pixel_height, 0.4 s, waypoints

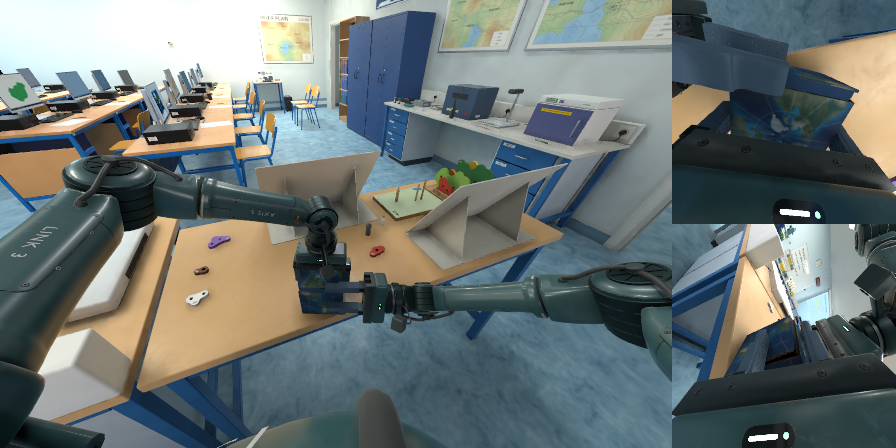R -12 434 307, -100 1 3, 0 -99 16, 46. L -33 458 366, -1 100 -1, -100 -1 4, 102. Base. Camera 522, 0 60 80, 100 0 0

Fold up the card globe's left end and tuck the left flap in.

R330291093500500500499 L322284057499501499493
